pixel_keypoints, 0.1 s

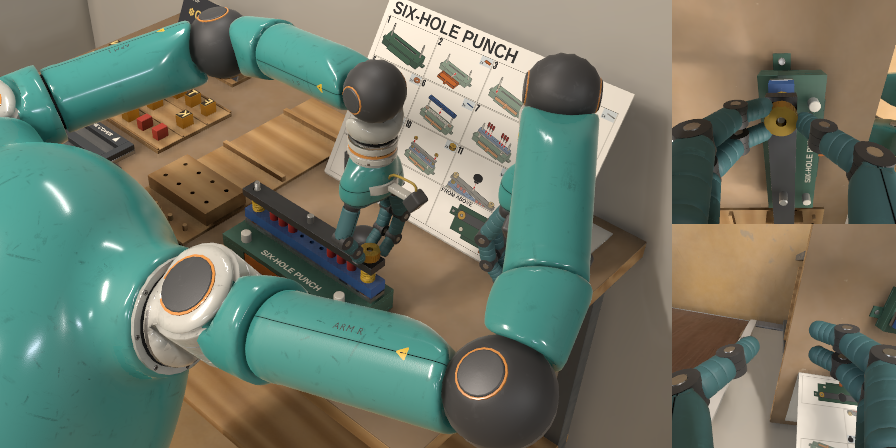R 211 56 1029, -1 77 64, -86 -32 39, 40, tips 0 -29 146, 12 28 146, -12 28 146. L 42 31 1211, -1 77 63, -74 42 -53, 18, tips 0 18 145, 12 -17 146, -12 -17 146. Base. Camera 909, 1 -77 -64

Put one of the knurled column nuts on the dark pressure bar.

R706445500718590499662560501t500500500i500500500m500500500 L534422501523535507540531495t500485494i500510497m500511496
